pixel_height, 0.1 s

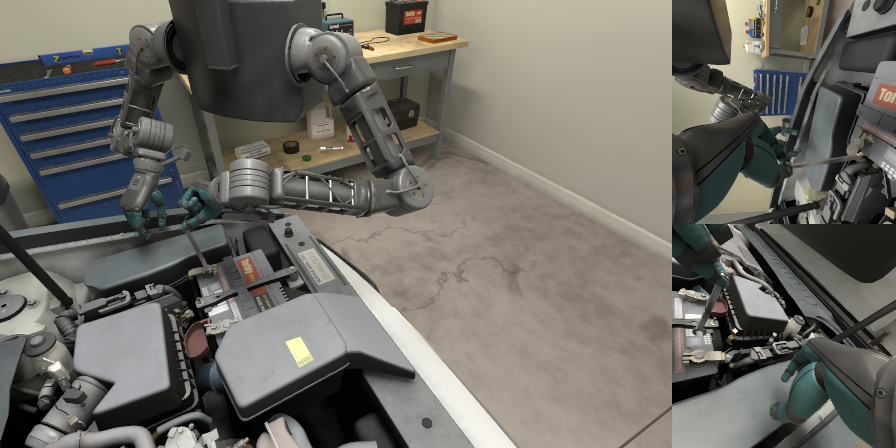R -460 560 744, 1 100 0, -38 1 -92, 21, tips 15 22 125, 16 72 125, 6 43 74, -10 40 66. L -333 483 652, -74 64 -22, 32 4 -95, 0, tips 16 -42 123, 17 -52 124, 7 -45 63, -10 -43 56. Base. Camera 849, -2 60 80, 100 3 0

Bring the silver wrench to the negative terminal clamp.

R153227288500500500501t500500500i500500500m500500500r500500500 L186227357500500500501t507476488i504523488m500500500r500501500
